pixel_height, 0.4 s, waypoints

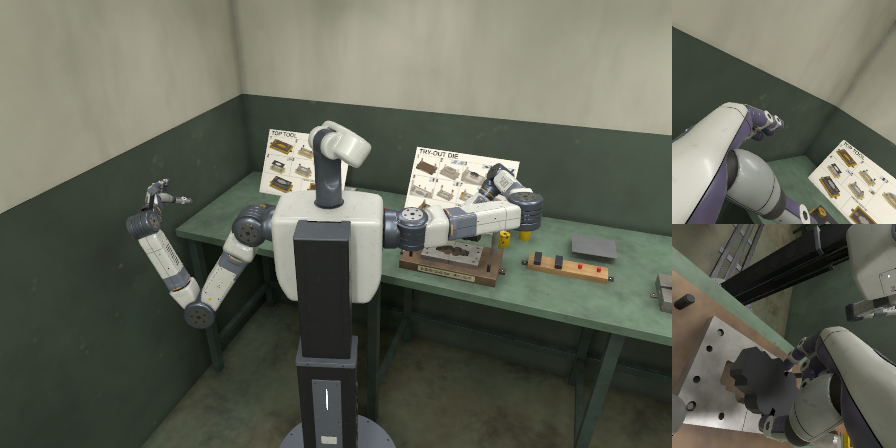R 435 938 1573, -30 93 23, -62 0 -78, 37, tips 15 12 125, 15 82 125, 6 45 63, -10 43 55, -22 42 50. L -533 720 1492, 56 23 79, 74 28 -61, 96, tips 15 12 123, 21 -106 124, 4 -106 125, -13 -107 122, -28 -104 102. Base. Camera 1075, -1 50 87, 100 3 0

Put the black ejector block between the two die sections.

R454240097499472500486t500532493i503467492m500500501r500500500l500500500 L176191355500500500500 B500500500
